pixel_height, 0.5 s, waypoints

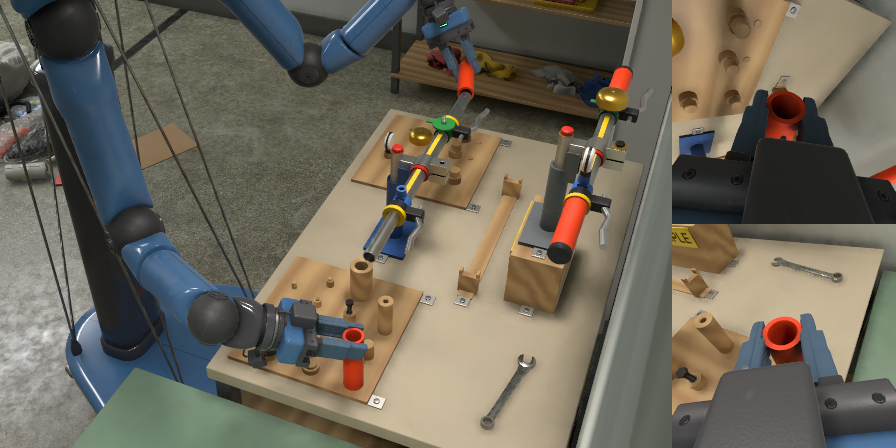R 19 992 914, 93 34 11, 12 -1 -99, 32. L 263 922 1608, 42 81 -40, 86 -50 -11, 31. Base. Camera 1088, -1 64 77, 100 1 0

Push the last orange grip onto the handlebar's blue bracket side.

R354329121500500500469 L466070167500500500469 B500500500
